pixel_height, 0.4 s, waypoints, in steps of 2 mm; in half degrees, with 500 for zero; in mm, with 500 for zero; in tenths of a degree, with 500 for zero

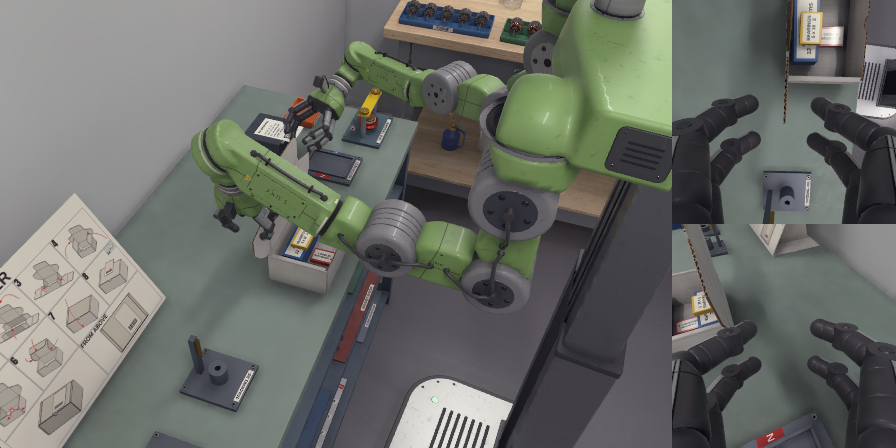R -69 915 1224, -57 47 -67, -76 0 65, 44, tips 19 -30 146, 18 30 146, -18 29 146, -18 -30 147. L -146 846 854, 10 95 29, 95 0 -32, 43, tips 18 30 147, 18 -30 147, -18 -29 147, -18 30 147. Base. Camera 1921, 2 70 71, 100 -2 0

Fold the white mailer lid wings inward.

R297141502500500500501t500500499i500500500m500500500r500500500 L263206534500500500477t500487497i500519496m500518496r500482496 B500500500
